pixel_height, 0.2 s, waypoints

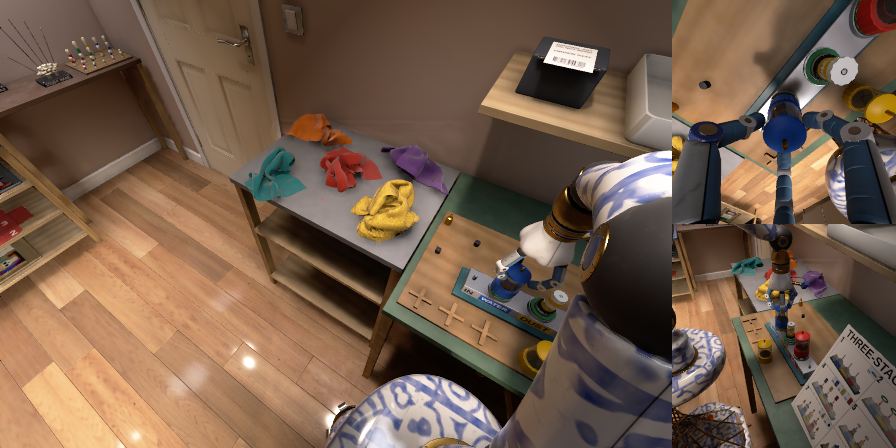R 389 543 304, 1 100 0, -37 0 -93, 49, tips 0 -32 146, 28 16 146, -28 17 146. Base. Camera 683, 0 78 63, 100 0 0

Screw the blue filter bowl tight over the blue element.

R518272140500500500504t500498500i502501499m498501500 B500500500
